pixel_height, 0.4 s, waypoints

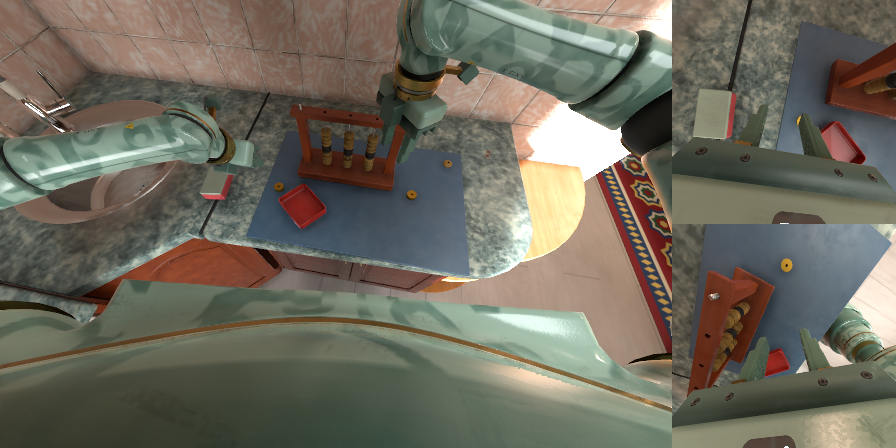R 118 336 333, 0 100 0, 49 0 -87, 44. L -218 437 389, 8 86 50, 98 1 -18, 44. Base. Camera 560, 0 90 44, 100 0 0

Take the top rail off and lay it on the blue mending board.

R366120236499550501500 L248160122500500500500 B500500500
